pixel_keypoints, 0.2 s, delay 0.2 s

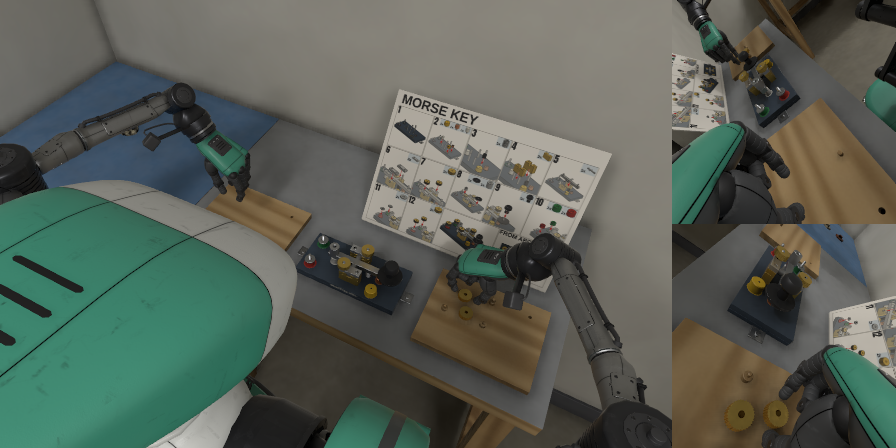R 258 136 952, 0 64 76, -80 -46 39, 20, tips 15 22 124, 15 71 125, 6 44 74, -10 40 66, -21 39 60. L -228 -67 1041, -1 64 77, -87 -39 31, 15, tips 15 -25 124, 15 -68 126, 6 -43 74, -10 -40 66, -21 -39 59. Base. Camera 849, 1 -64 -77

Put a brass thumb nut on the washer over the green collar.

R642549502636609503620595501t500505500i500495500m499500500r500501500l500500500 L385390500389449499400456501t500500500i500500500m500500500r500500499l500500500 B500500500
